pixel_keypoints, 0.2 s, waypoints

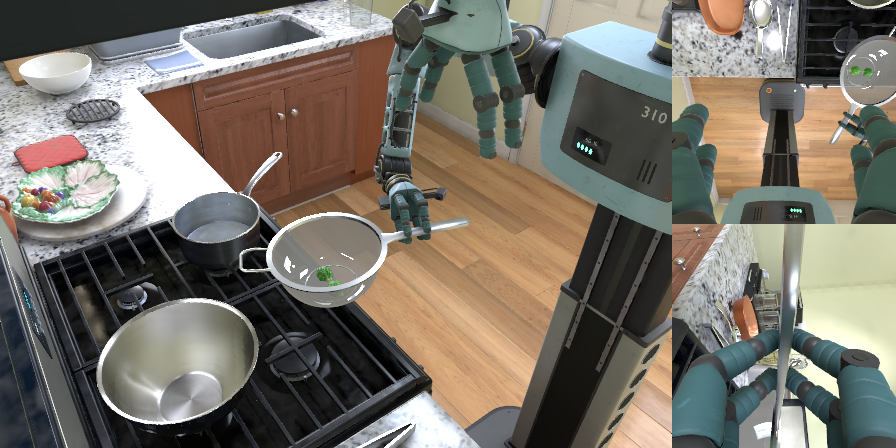R 155 16 1057, 13 61 -78, -6 -78 -62, 1, tips 19 -8 129, 19 9 131, -19 5 130, -19 -10 131. L 129 -117 601, 0 79 61, -56 -50 66, 112, tips 19 66 131, 19 -66 131, -19 -66 131, -19 66 131. Camera 874, 0 -80 -61

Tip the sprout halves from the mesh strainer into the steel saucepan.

R544435527550490528550481531t500524486i500460468m500466473r500541467 L633168500578307500663374500
